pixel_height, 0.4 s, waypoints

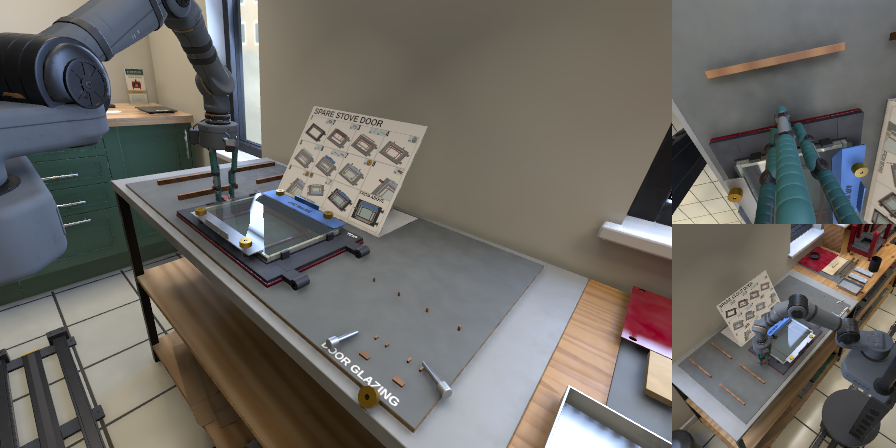R -304 345 892, -2 100 2, 22 -1 97, 32. Base. Camera 385, 3 43 90, 100 -7 0

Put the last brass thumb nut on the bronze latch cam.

R222183073499526500500 B500500500
